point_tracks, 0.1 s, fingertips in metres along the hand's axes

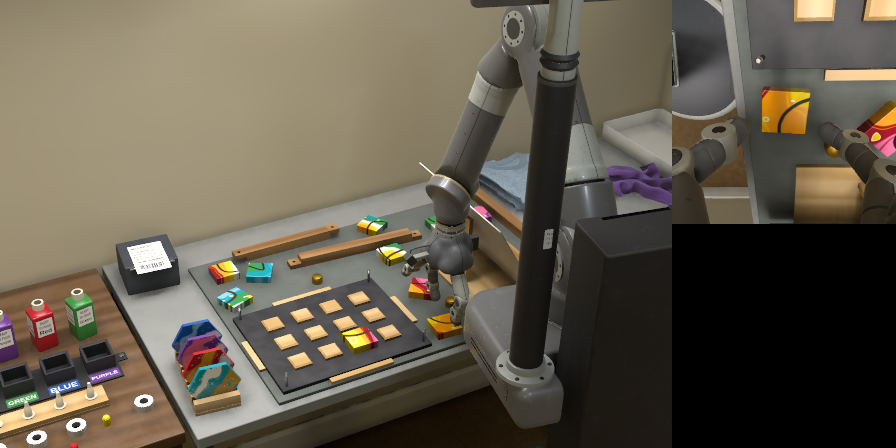R 228 165 2178, 1 85 52, -39 -48 79, 67, tips 0 -46 176, 30 125 157, 0 44 178, -30 125 157. Base. Camera 1363, -1 -85 -52
0: (447.6, 254.0, 2.115)
1: (454.8, 313.8, 2.143)
2: (435.1, 291.3, 2.212)
3 thumb: (0.000, -0.046, 0.176)
4 index: (0.030, 0.125, 0.157)
5 middle: (0.000, 0.044, 0.178)
6 ring: (-0.030, 0.125, 0.157)
base: (0.000, 0.000, 0.000)

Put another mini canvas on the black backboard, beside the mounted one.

0: (447.1, 260.0, 2.124)
1: (454.4, 319.5, 2.152)
2: (434.6, 296.8, 2.221)
4 index: (0.030, 0.124, 0.157)
5 middle: (0.000, 0.045, 0.179)
6 ring: (-0.030, 0.124, 0.157)
